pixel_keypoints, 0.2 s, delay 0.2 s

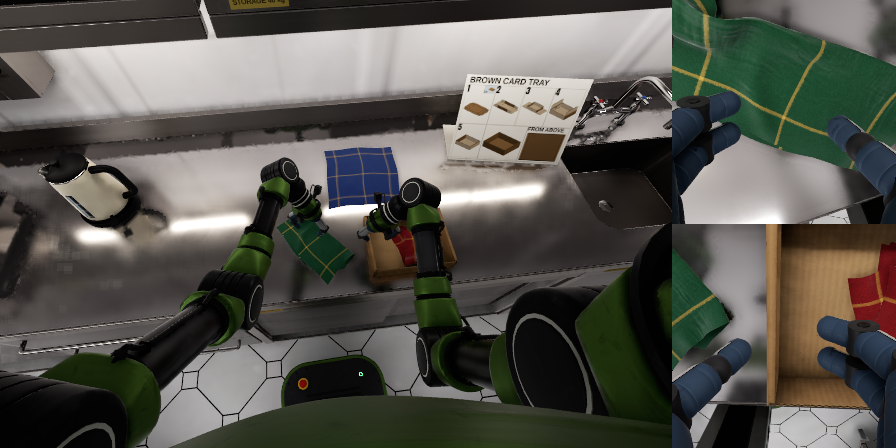R 122 35 911, -3 38 92, 97 -21 12, 44, tips 0 -31 145, 12 30 146, -12 30 146. L -84 12 959, -1 48 88, 87 43 -23, 58, tips 0 38 145, 12 -37 146, -12 -37 146. Base. Camera 927, 0 -48 -88

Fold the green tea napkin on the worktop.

R550492500534517502552514499t500500500i500500500m500500500 L474484518485525510466499521t500501500i500499500m500500500 B500500500
